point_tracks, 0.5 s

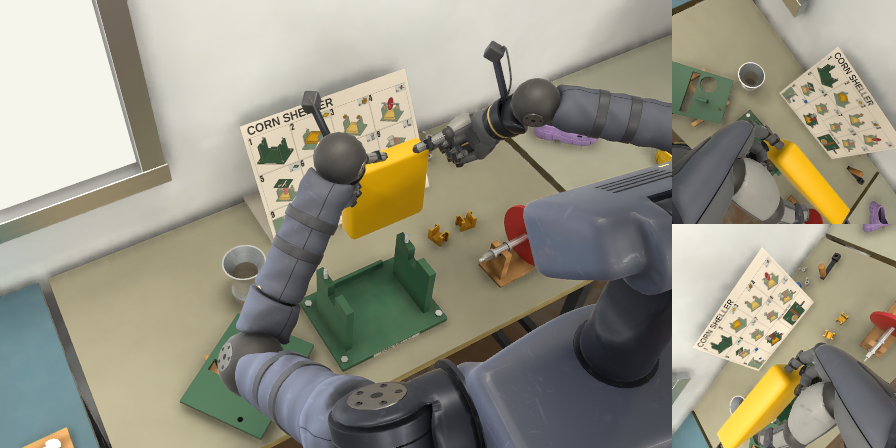R 153 -131 1274, -88 38 27, 26 -8 96, 53, tips 15 1 125, 15 94 126, 6 43 74, -10 40 66, -21 39 60. L 41 -90 1233, 59 -16 79, 69 -42 -59, 51, tips 15 -2 125, 16 -92 125, 6 -44 74, -10 -40 66, -22 -39 60. Base. Camera 2071, 1 -65 -76
0: (489.1, 117.6, 1.241)
1: (420.6, 146.4, 1.239)
2: (426.8, 147.3, 1.309)
3: (0.015, 0.001, 0.125)
4: (0.015, 0.094, 0.126)
5: (0.006, 0.043, 0.074)
6: (-0.010, 0.040, 0.066)
7: (-0.021, 0.039, 0.060)
10: (316.1, 177.0, 1.137)
11: (374.9, 158.9, 1.212)
12: (344.8, 178.8, 1.254)
13: (0.015, -0.002, 0.125)
14: (0.016, -0.092, 0.125)
15: (0.006, -0.044, 0.074)
16: (-0.010, -0.040, 0.066)
17: (-0.022, -0.039, 0.060)
base: (0.000, 0.000, 0.000)

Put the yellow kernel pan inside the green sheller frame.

0: (481.8, 145.3, 1.221)
1: (415.6, 179.7, 1.222)
2: (422.6, 184.1, 1.276)
4: (0.016, 0.080, 0.126)
6: (-0.010, 0.041, 0.066)
10: (317.0, 220.7, 1.116)
11: (374.4, 201.3, 1.193)
12: (350.5, 216.0, 1.227)
14: (0.016, -0.080, 0.126)
15: (0.006, -0.044, 0.075)
17: (-0.021, -0.039, 0.060)
